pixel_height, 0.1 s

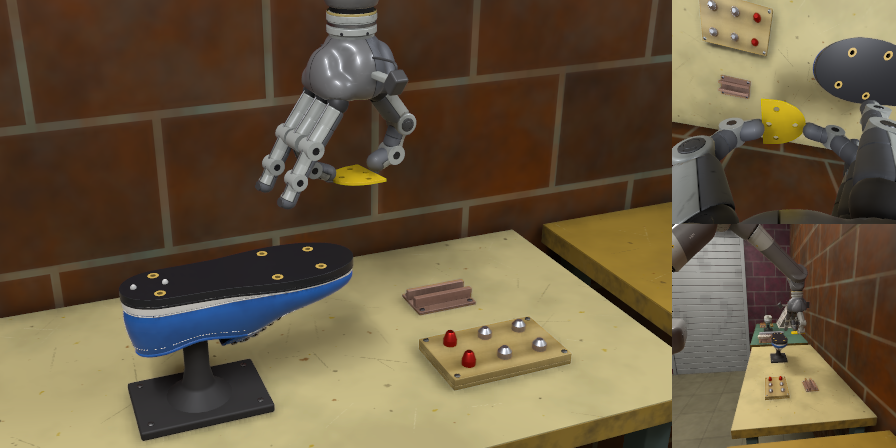R 16 393 1040, 0 100 1, -87 0 -50, 48, tips 0 -37 159, 30 106 171, 0 34 161, -30 106 171. Base. Camera 626, 0 41 91, 100 1 0

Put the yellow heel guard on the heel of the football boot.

R321176239500504500485t500502500i500500500m500496498r500500500 B500500500
